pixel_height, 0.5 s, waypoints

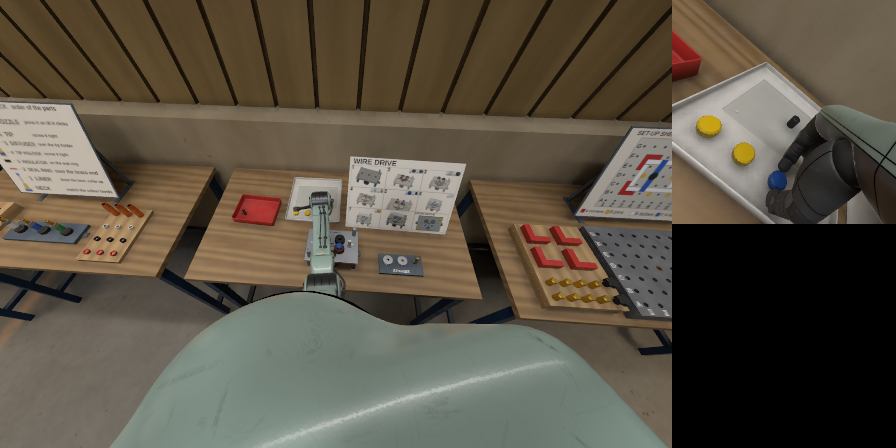R -80 862 647, -1 100 0, -2 0 100, 13, tips 20 33 148, 21 80 150, 8 52 82, -14 49 73. Base. Head -26 56. Camera 887, 0 83 56, 100 0 0

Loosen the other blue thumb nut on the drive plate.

R319208081500500500501t500500500i500500500m500501506r500499506 E501500
